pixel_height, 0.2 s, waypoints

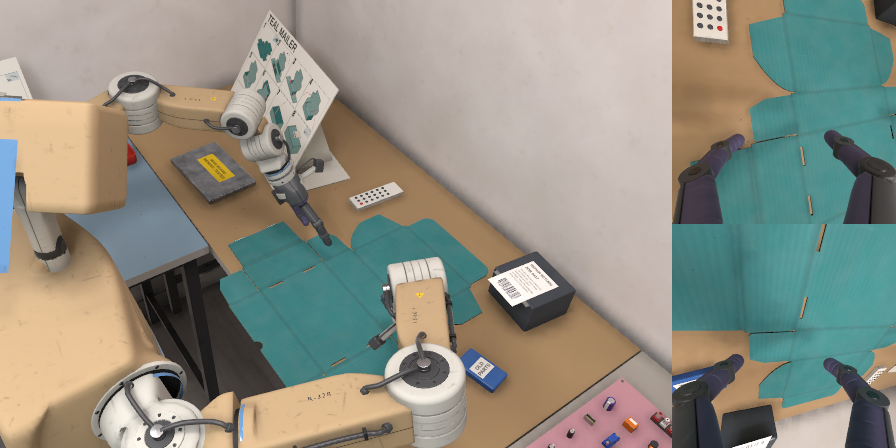R 159 956 742, 9 89 44, -62 -30 73, 92, tips 0 -55 146, 0 54 147. L -18 959 1002, 44 89 -9, 44 -30 -84, 92, tips 0 55 146, 0 -54 147. Base. Camera 1019, 2 68 73, 100 -3 0

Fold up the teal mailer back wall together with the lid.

R404336034500500500499t500500501i500499501 L314239031499500500499t500500500i500500500
